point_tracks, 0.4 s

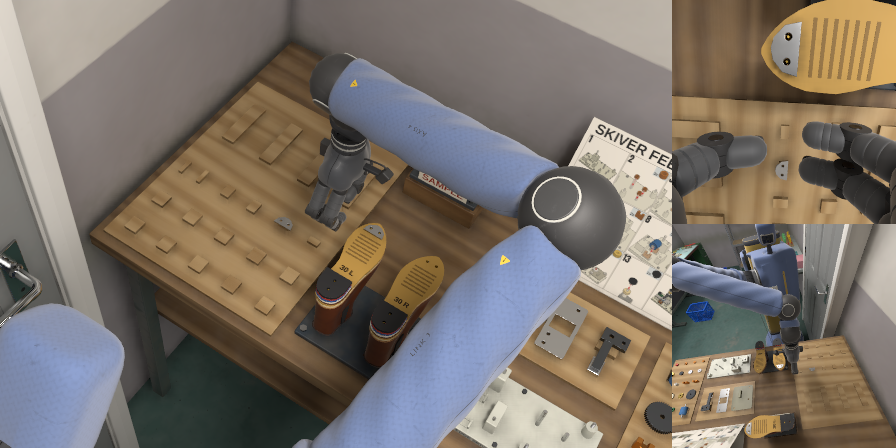R 8 -29 1546, -7 59 81, -55 65 -52, 25, tips 0 -25 159, 15 23 160, -15 23 160. Base. Camera 1384, 8 -59 -81
0: (344.5, 164.4, 1.449)
1: (346.0, 198.9, 1.558)
2: (332.5, 214.9, 1.534)
3: (0.000, -0.025, 0.159)
4: (0.015, 0.023, 0.160)
5: (-0.015, 0.023, 0.160)
base: (0.000, 0.000, 0.000)

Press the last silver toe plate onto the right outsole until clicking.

0: (309.8, 167.7, 1.511)
1: (313.0, 200.5, 1.620)
2: (299.6, 216.0, 1.596)
3: (0.000, -0.025, 0.158)
4: (0.015, 0.023, 0.161)
5: (-0.015, 0.023, 0.161)
